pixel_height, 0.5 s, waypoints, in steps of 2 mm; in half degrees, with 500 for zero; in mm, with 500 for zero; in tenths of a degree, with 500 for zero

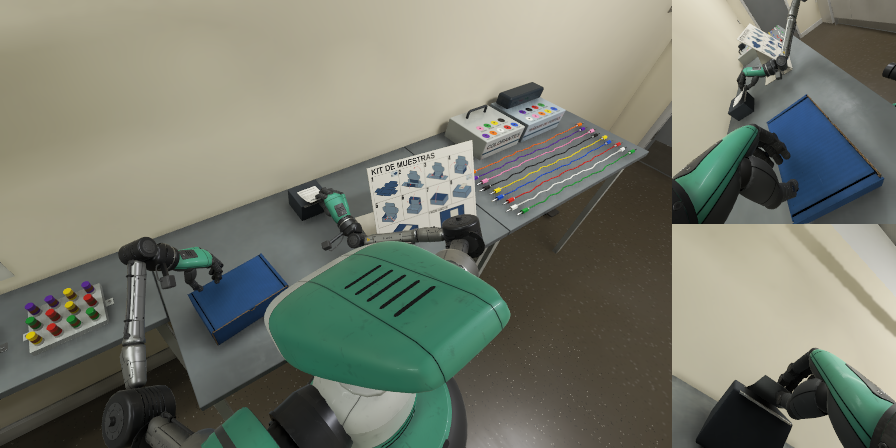R -28 847 910, -47 42 77, -23 -91 35, 0, tips 16 44 123, 21 54 125, 4 54 125, -12 49 121, -27 51 110. L -321 819 537, 3 100 -4, -76 0 -65, 30, tips 15 -25 124, 21 -70 125, 4 -70 125, -13 -70 121, -28 -72 109. Base. Camera 1752, 2 73 68, 100 -3 0

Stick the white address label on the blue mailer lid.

R321182494500500500500t502513494i499491496m500496498r500499500l500500500 L207282466500500500501t500500500l500500500 B500500500
